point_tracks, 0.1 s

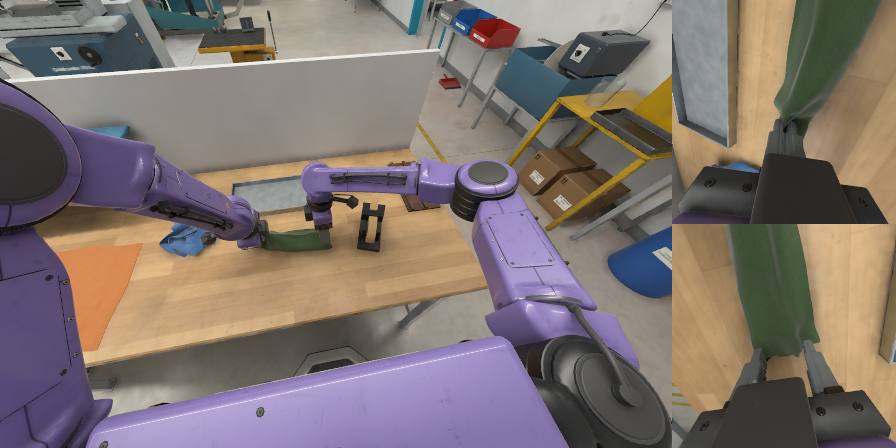R -40 26 697, 2 64 77, -17 -75 64, 50. L -229 36 666, -7 23 97, 17 96 -21, 4. Base. Head -10 55. Camera 624, 0 -57 -82
0: (319.5, 204.1, 0.605)
1: (323.8, 240.5, 0.674)
2: (320.8, 222.9, 0.719)
10: (245.1, 226.6, 0.550)
11: (258.5, 239.1, 0.664)
12: (257.7, 231.2, 0.669)
base: (0.000, 0.000, 0.000)
head: (-0.173, 0.960)

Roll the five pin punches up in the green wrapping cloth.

0: (319.7, 205.7, 0.610)
1: (323.9, 241.5, 0.680)
2: (320.9, 224.1, 0.724)
10: (245.0, 226.5, 0.549)
11: (258.3, 238.3, 0.664)
12: (257.7, 231.8, 0.668)
